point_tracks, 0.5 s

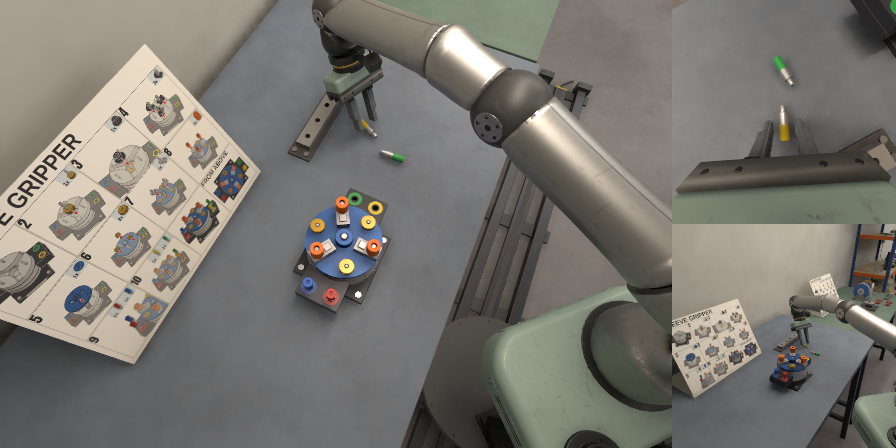R 63 -223 810, 30 68 67, -76 60 -26, 30. Base. Camera 686, 1 -39 -92
0: (349.0, 65.2, 0.730)
1: (373.0, 112.8, 0.817)
2: (355.7, 125.0, 0.804)
base: (0.000, 0.000, 0.000)

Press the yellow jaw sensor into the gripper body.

0: (348.9, 70.3, 0.741)
1: (367.5, 120.2, 0.825)
2: (360.6, 125.1, 0.819)
